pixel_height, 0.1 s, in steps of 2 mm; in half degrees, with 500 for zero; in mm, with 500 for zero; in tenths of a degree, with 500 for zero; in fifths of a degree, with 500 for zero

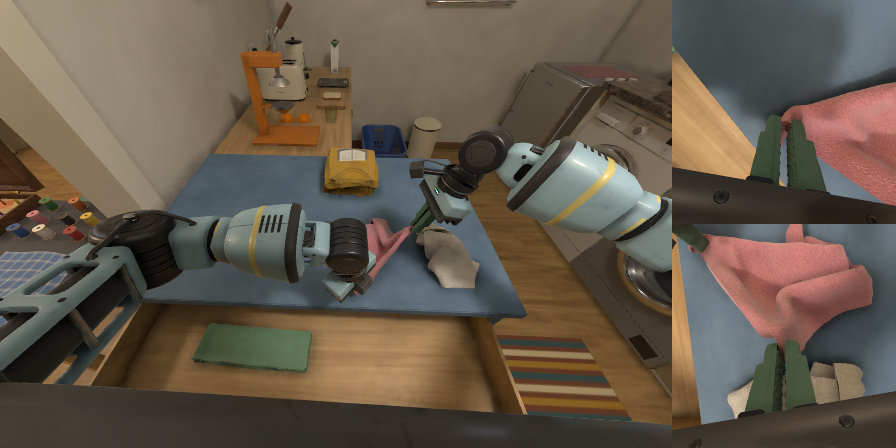R 190 404 358, -31 95 2, -10 -5 99, 5. L 39 513 252, 10 99 12, 69 -15 71, 8. Base. Head 3 48. Camera 1334, 0 74 67, 100 0 0

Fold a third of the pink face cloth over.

R416225465500500500502 L349282420499507502499 B500500500
